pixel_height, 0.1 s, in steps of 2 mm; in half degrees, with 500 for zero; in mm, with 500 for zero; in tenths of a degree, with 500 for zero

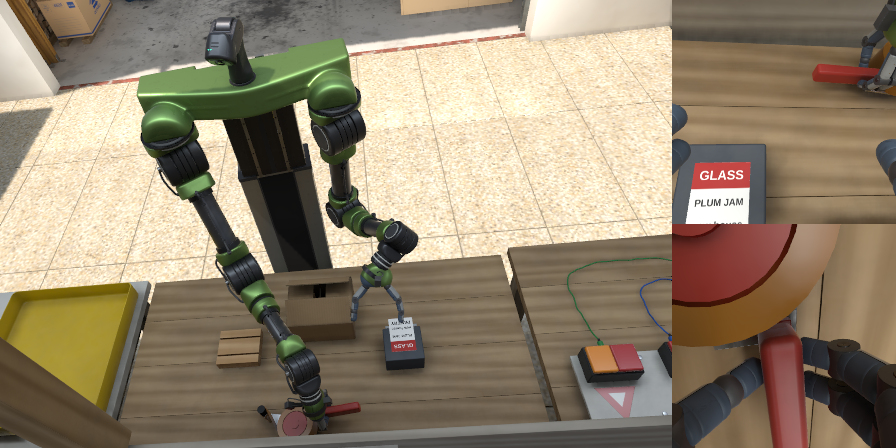R -199 1432 489, 10 99 13, -10 -12 99, 16, tips 0 -19 145, 12 15 145, -12 14 145. L -26 1242 687, -5 68 -73, -100 -1 6, 116, tips 0 67 145, 12 -66 147, -12 -66 146. Base. Camera 2273, -9 76 64, 99 12 0

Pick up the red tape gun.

R318412434483514486485t500525488i500483493m500483493 L376315516500500500499t500500500i500501500m500500501 B500500500
